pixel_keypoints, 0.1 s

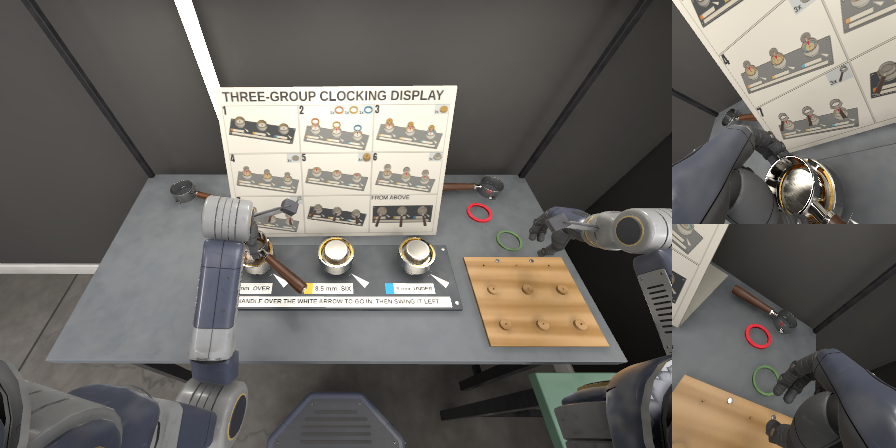R 460 45 638, 0 61 80, 18 -78 60, 26, tips 15 26 125, 24 68 126, 6 67 126, -10 40 66, -21 39 60. L -198 40 667, -2 65 76, 37 71 -59, 60, tips 14 -9 125, 24 -84 126, 7 -83 126, -10 -43 56, -22 -42 51. Base. Head 0 53. Camera 658, 0 -60 -80

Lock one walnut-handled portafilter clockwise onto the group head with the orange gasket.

R737477500705543496699514503t501500500i500500500m500500500r500501499l500500500 L402472501418541508412510494t503455488i498524496m500523495r500500500l500500500 B500500500
